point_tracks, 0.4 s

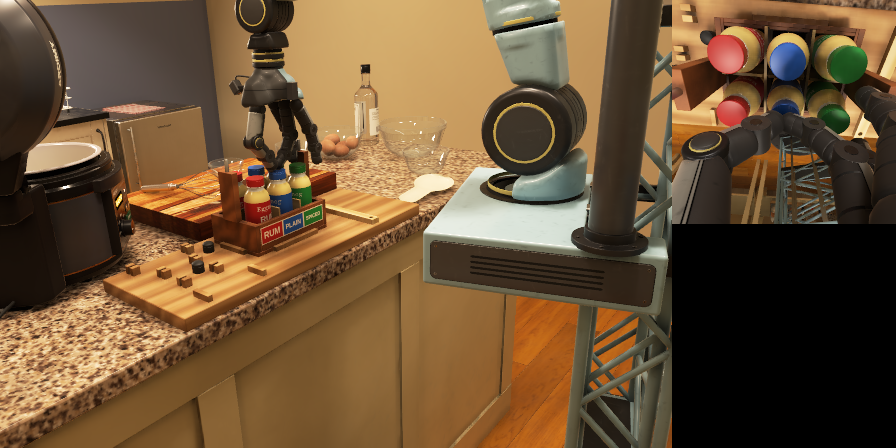R -119 -124 1174, 3 95 32, 63 -27 72, 0, tips 0 -11 173, 30 80 181, 0 5 175, -30 88 179. Camera 470, -5 -94 -34
0: (269.9, 97.0, 1.135)
1: (270.5, 160.2, 1.167)
2: (277.8, 158.3, 1.181)
3: (0.000, -0.011, 0.173)
4: (0.030, 0.080, 0.181)
5: (0.000, 0.005, 0.175)
6: (-0.030, 0.088, 0.179)

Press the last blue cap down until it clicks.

0: (272.0, 104.7, 1.140)
1: (272.2, 167.5, 1.172)
2: (279.5, 165.5, 1.187)
3: (0.000, 0.015, 0.158)
4: (0.030, 0.094, 0.177)
5: (0.000, -0.034, 0.147)
6: (-0.030, 0.094, 0.177)
